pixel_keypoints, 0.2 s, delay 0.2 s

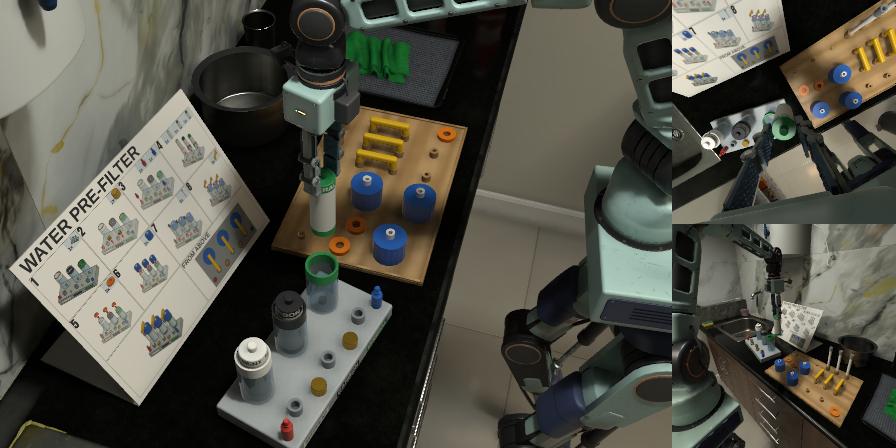R -20 -76 1124, -1 64 76, 55 -64 54, 38. Base. Camera 1082, 0 -66 -75

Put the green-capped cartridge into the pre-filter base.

R484379477475487479494454477
